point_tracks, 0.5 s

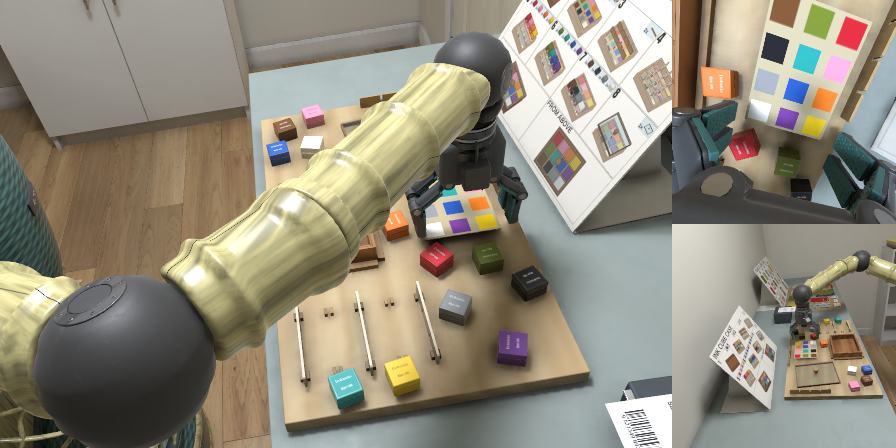R 174 -8 869, 10 70 71, 99 -15 2, 112. Camera 691, -10 -70 -71
0: (466.3, 148.3, 0.785)
1: (414.7, 224.2, 0.868)
2: (509.1, 209.5, 0.871)

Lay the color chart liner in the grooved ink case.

0: (465.3, 163.5, 0.804)
1: (414.8, 236.3, 0.888)
2: (507.2, 221.9, 0.890)
